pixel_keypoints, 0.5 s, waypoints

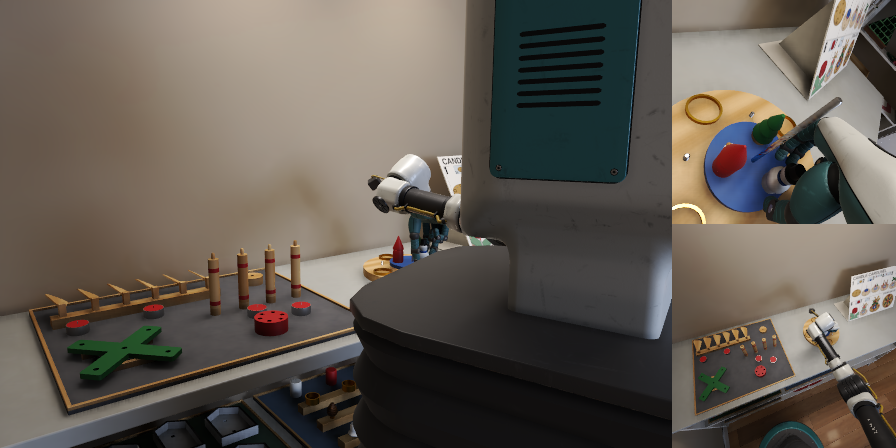R 205 69 1279, -1 98 21, 60 -16 78, 41, tips 15 19 124, 24 74 125, 6 75 125, -10 41 63, -21 39 58. Base. Camera 1205, 0 -98 -20

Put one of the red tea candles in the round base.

R587454496579533494592524499t500500500i500500500m500501500r500500503l501500501 B500500500
